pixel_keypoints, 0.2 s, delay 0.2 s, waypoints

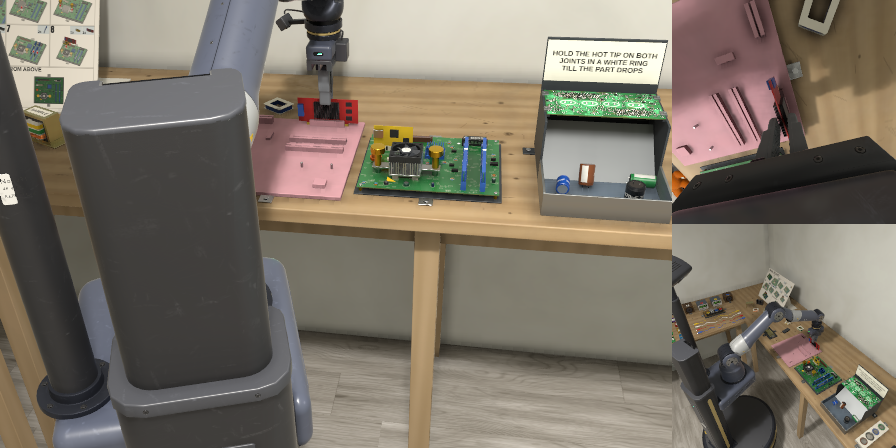R -19 -249 1455, 3 83 55, 18 -55 82, 14. Base. Camera 1469, -3 -83 -55

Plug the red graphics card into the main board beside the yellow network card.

R487218499489310504491305496 B500499500
